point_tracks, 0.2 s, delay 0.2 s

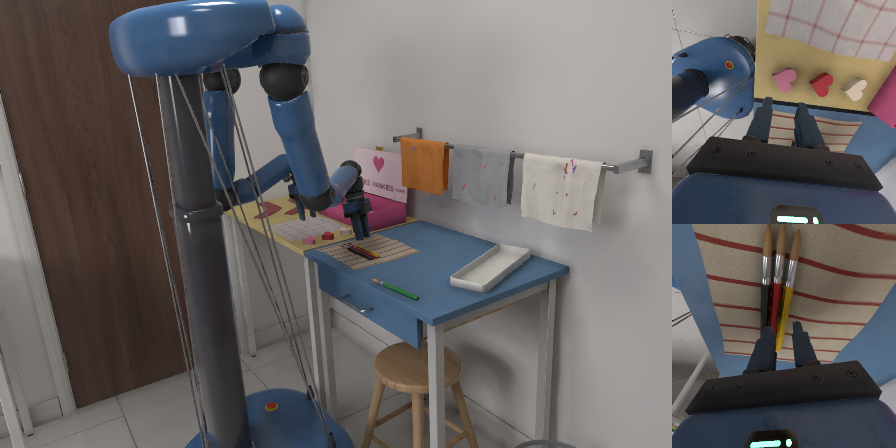R 91 39 1871, 20 97 16, 64 -25 73, 26. L -103 -32 1974, 15 94 32, 84 -29 45, 33. Base. Camera 1431, -7 -96 -29
0: (354.8, 200.2, 1.853)
1: (357.6, 236.1, 1.855)
2: (365.7, 232.6, 1.888)
10: (301.1, 182.4, 1.935)
11: (312.9, 212.2, 1.986)
12: (300.2, 216.3, 1.962)
base: (0.000, 0.000, 0.000)

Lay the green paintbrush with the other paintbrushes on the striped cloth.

0: (356.5, 200.6, 1.826)
1: (361.3, 236.9, 1.830)
2: (365.9, 233.0, 1.870)
10: (301.1, 182.4, 1.935)
11: (312.9, 212.2, 1.986)
12: (300.3, 216.3, 1.962)
